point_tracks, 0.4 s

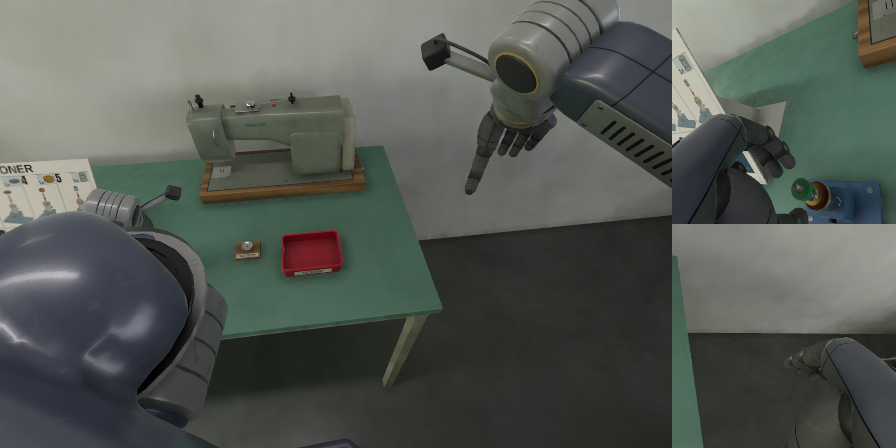R 226 -90 482, 0 65 76, 58 -62 53, 96, tips 15 -12 123, 21 106 124, 4 106 125, -13 107 122, -28 104 102. L -443 36 763, -1 64 77, 63 60 -49, 36, tips 15 -21 124, 24 -72 125, 6 -72 125, -10 -40 66, -22 -39 60. Camera 751, 0 -65 -76
0: (518.6, 86.3, 0.391)
1: (470.6, 184.9, 0.451)
2: (495.7, 145.1, 0.513)
3: (0.015, -0.012, 0.123)
4: (0.021, 0.106, 0.124)
5: (0.004, 0.106, 0.125)
6: (-0.013, 0.107, 0.122)
7: (-0.028, 0.104, 0.102)
10: (125.9, 203.7, 0.671)
11: (154.6, 245.5, 0.749)
12: (146.6, 231.0, 0.777)
13: (0.015, -0.021, 0.124)
14: (0.024, -0.072, 0.125)
15: (0.006, -0.072, 0.125)
16: (-0.010, -0.040, 0.066)
17: (-0.022, -0.039, 0.060)

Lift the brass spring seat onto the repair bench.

0: (519.7, 86.6, 0.390)
1: (471.3, 185.4, 0.450)
2: (496.5, 145.4, 0.512)
10: (136.2, 219.2, 0.709)
11: (161.0, 257.2, 0.788)
12: (156.4, 242.2, 0.817)
13: (0.015, -0.022, 0.124)
15: (0.006, -0.071, 0.125)
16: (-0.010, -0.039, 0.066)
17: (-0.021, -0.039, 0.060)
